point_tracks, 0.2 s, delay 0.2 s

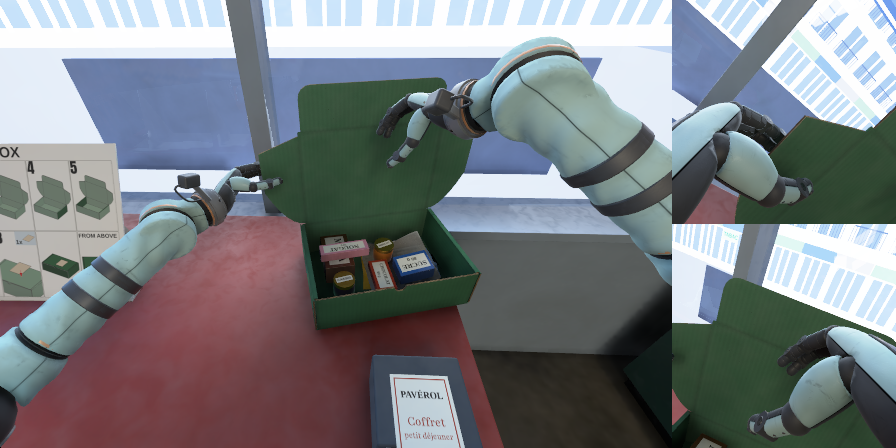R 80 -121 454, -51 51 69, -9 -84 54, 54, tips 13 6 105, 18 73 106, 3 73 105. L -115 -91 558, 96 -19 22, 29 59 -76, 32, tips 13 -17 104, 17 -62 105, 3 -62 105. Base. Head 2 24. Camera 1281, -1 -79 -62
0: (449.2, 77.0, 0.371)
1: (392.6, 161.3, 0.434)
2: (383.4, 127.5, 0.474)
3: (0.013, 0.006, 0.105)
4: (0.018, 0.073, 0.106)
5: (0.003, 0.073, 0.105)
10: (206.0, 184.3, 0.532)
11: (275.3, 180.9, 0.539)
12: (271.7, 167.9, 0.578)
13: (0.013, -0.017, 0.104)
14: (0.017, -0.062, 0.105)
15: (0.003, -0.062, 0.105)
base: (0.000, 0.000, 0.000)
head: (0.034, 0.418)

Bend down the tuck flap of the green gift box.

0: (438.2, 13.2, 0.338)
1: (395.6, 119.1, 0.418)
2: (383.9, 83.5, 0.453)
3: (0.013, 0.005, 0.105)
10: (205.7, 184.4, 0.532)
11: (275.1, 180.9, 0.539)
12: (271.4, 167.9, 0.578)
15: (0.003, -0.061, 0.105)
head: (0.036, 0.419)
